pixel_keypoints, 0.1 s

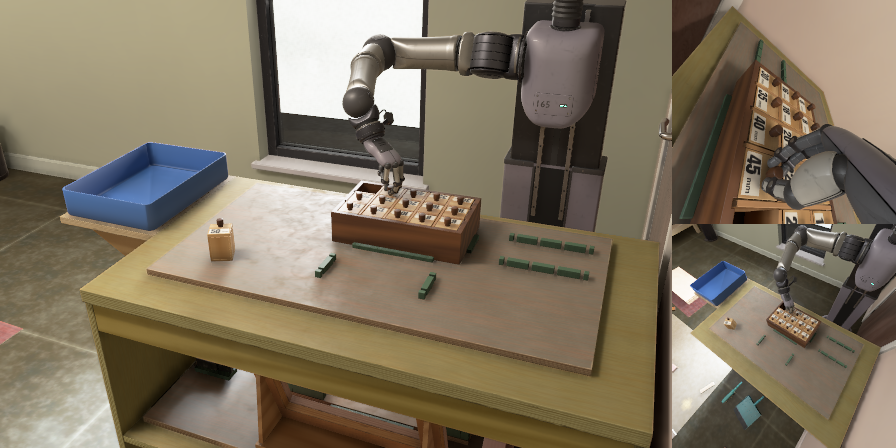R 120 -79 1501, 3 89 45, 56 35 -75, 8, tips 13 27 104, 21 48 105, 6 48 106, -8 36 46. Base. Camera 721, -3 -89 -46

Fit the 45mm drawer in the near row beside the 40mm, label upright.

R553362498548436499558443496t500497500i500504500m500504500r500500500
